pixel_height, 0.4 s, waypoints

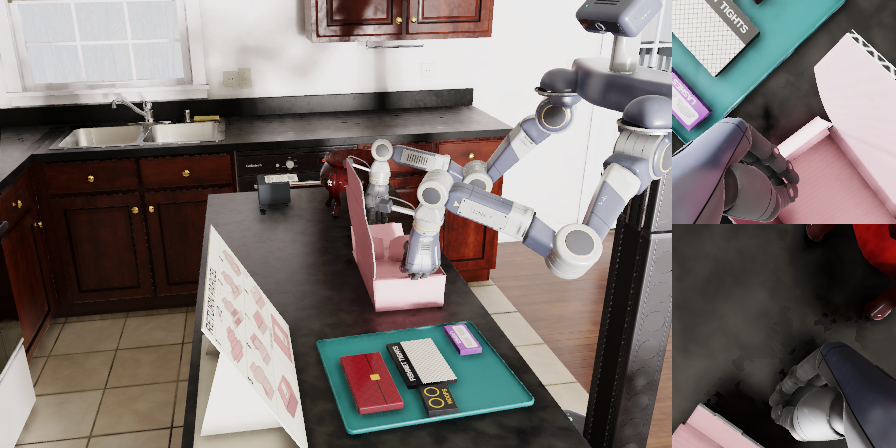R 97 718 1760, 1 66 -75, -19 74 65, 0, tips 14 44 124, 21 53 125, 4 51 126, -13 50 121, -27 53 109. L 153 642 1331, -17 64 75, 0 -76 65, 0, tips 15 -41 124, 21 -51 125, 4 -49 125, -13 -51 122, -28 -53 109. Base. Camera 750, -1 37 93, 100 2 0

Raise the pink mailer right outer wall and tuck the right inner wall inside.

R371227032t501504499i499498499m501497499r500500500l500500500 L404267103t501497499i500503499m500500500r500500500l500500500 B500500500
